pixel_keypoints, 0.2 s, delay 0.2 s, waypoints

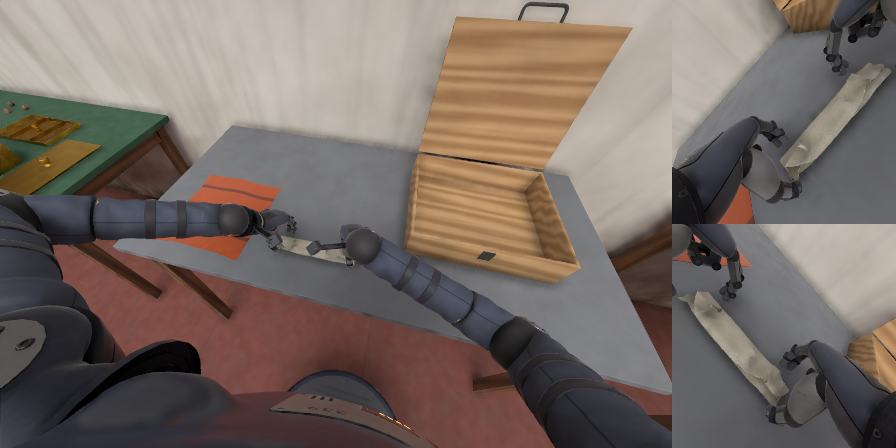R 34 80 693, 0 61 79, -6 -79 61, 62, tips 15 9 124, 24 85 125, 6 87 125, -10 40 66, -21 39 60. L -161 44 726, 1 61 79, -51 69 -52, 60, tips 15 -10 124, 23 -84 125, 6 -84 125, -10 -40 66, -21 -39 60. Base. Head 15 52. Camera 1439, 0 -62 -79

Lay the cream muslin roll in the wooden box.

R513513533512564534509531524t500501500i500501500m500497500r500500500l500500500 L440491527439543521456512526i500500500m500500500r500500500l500500500 B500500500 E500500
